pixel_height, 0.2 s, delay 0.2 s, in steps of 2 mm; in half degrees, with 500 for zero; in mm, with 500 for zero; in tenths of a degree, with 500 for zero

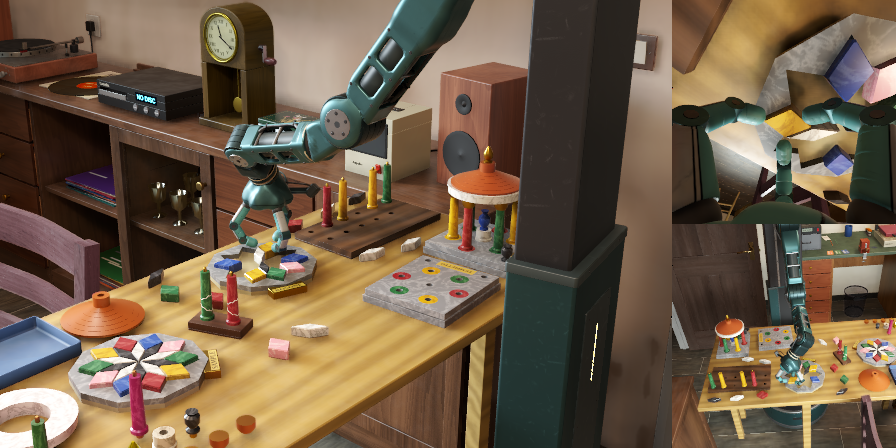R -135 751 1777, 0 100 0, -47 0 -88, 43, tips 0 -30 136, 26 15 136, -26 15 137. Base. Camera 1615, 0 37 93, 100 0 0

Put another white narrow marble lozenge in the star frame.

R268240439500498500496t500503500i497498499m503498499 B500500500
